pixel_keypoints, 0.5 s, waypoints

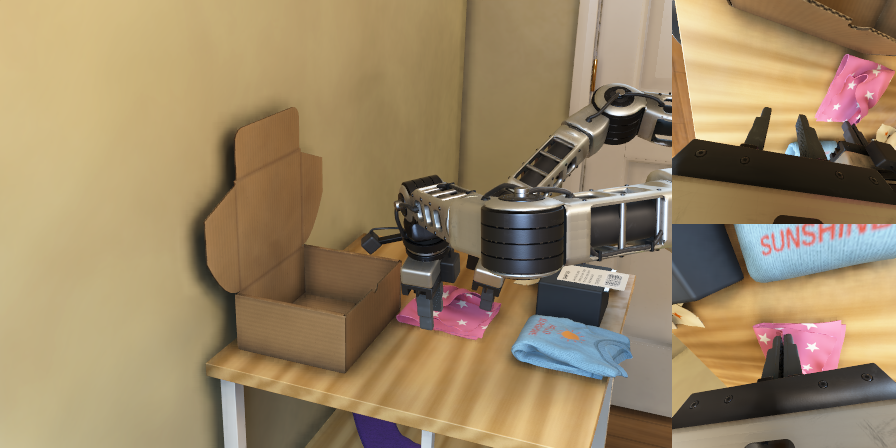R 266 136 1422, -2 75 66, -39 60 -69, 2. L 149 138 1258, 11 83 55, 40 -54 74, 36. Base. Camera 652, 0 -94 -34

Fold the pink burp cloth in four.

R658554496650619497647629500 L590536500 B500500500
